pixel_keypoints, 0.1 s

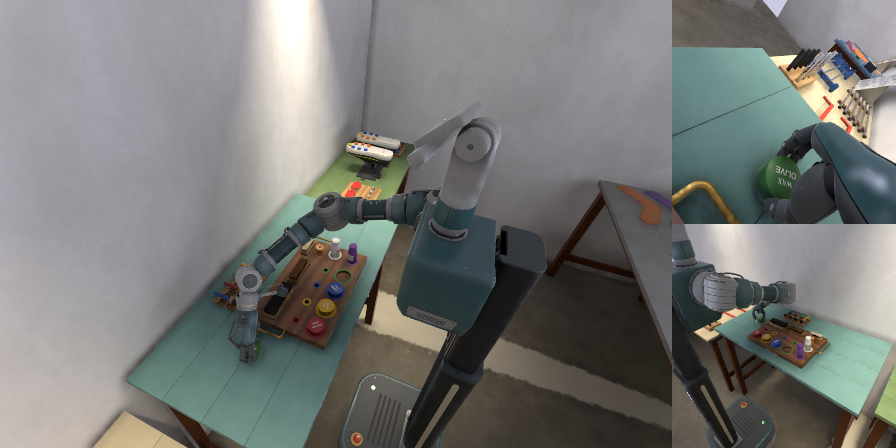R -254 377 974, -5 78 63, -4 63 -78, 45, tips 14 17 124, 24 77 125, 4 78 125, -10 43 56, -22 42 51. Base. Camera 1754, 3 -76 -64

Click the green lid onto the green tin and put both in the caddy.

R411650503419672498415695510t507552477i497472492m501473490r500500500l500500500 B500500500
